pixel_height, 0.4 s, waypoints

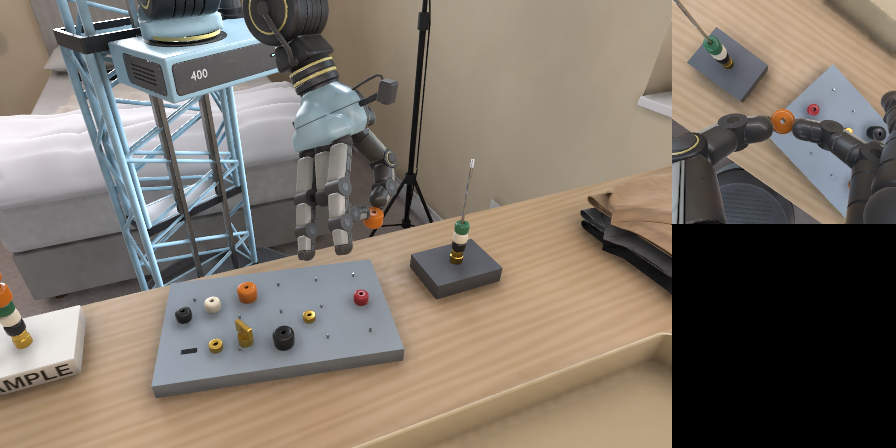R 43 336 524, 38 86 -34, -59 -6 -81, 18, tips 0 -23 158, 30 105 171, 0 18 160, -30 108 170. Camera 466, -1 56 83, 100 2 0

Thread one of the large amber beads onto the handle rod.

R417156198500507500485t500506497i500490505m500493497r500499501
